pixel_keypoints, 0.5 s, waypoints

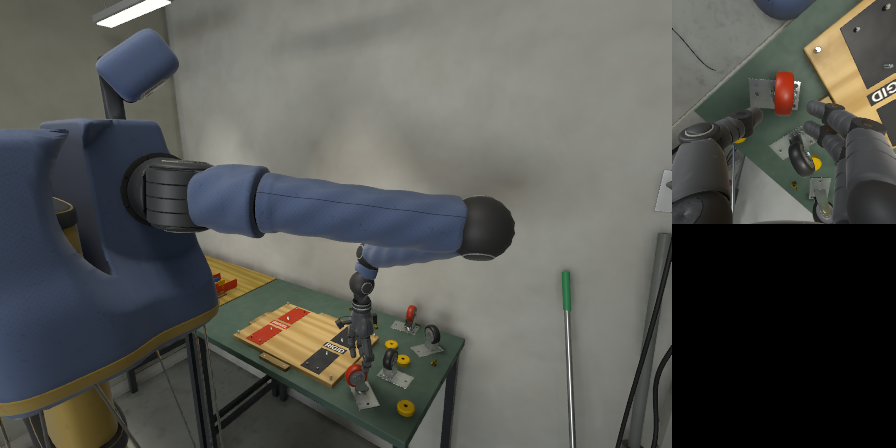R 82 435 1090, 1 97 26, -25 -24 94, 56, tips 0 -40 177, 15 38 178, -15 38 178. Base. Camera 826, -1 -97 -26

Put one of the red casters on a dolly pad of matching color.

R523684517527742523521721512t500506499i500495500m500495500 B500500500
